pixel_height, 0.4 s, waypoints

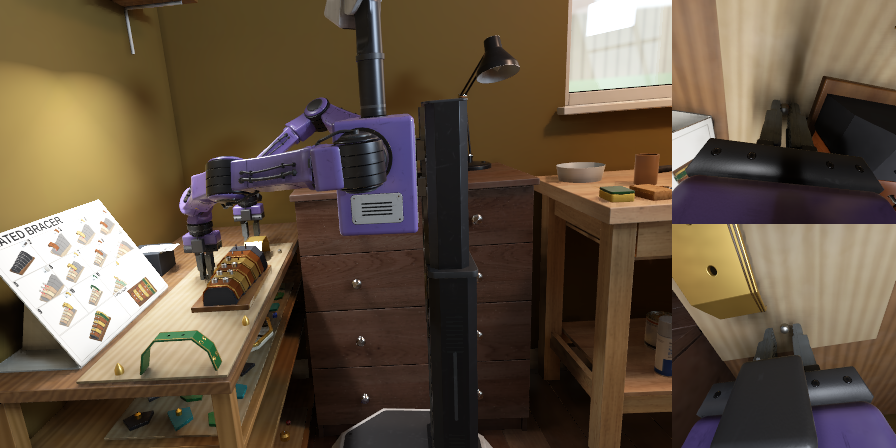R -320 403 1523, 0 100 0, -100 0 5, 26. L -404 422 1250, 0 100 0, 100 0 -5, 13. Base. Camera 444, -2 24 97, 100 8 0

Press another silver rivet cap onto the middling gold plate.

R251239041500500500500 L206274021500500500490
